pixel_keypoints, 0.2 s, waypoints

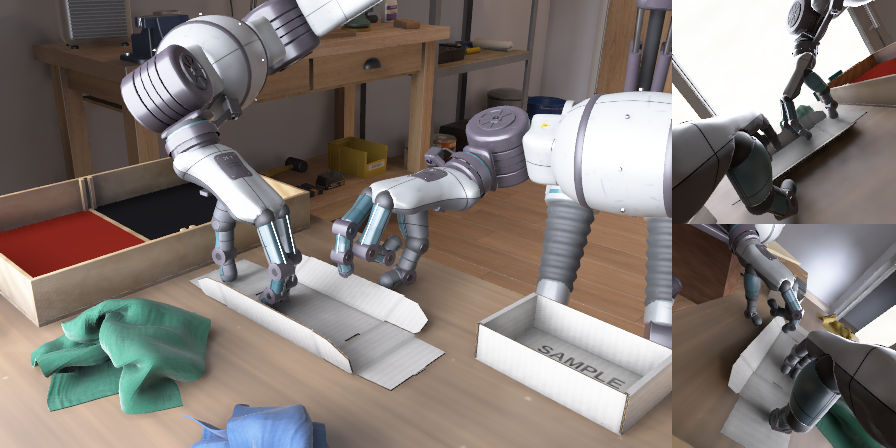R -103 67 835, -1 93 37, 76 25 -61, 64, tips 20 15 153, 30 100 155, 6 100 154. L 38 66 819, -39 92 3, 67 26 70, 36, tips 23 -20 141, 23 -97 142, 8 -54 93. Camera 401, 0 -93 -38

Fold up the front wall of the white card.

R417465509394582512443617511t500501500i502507501m500500500 L567446499544589501512574497t500500500i500500500m500499501
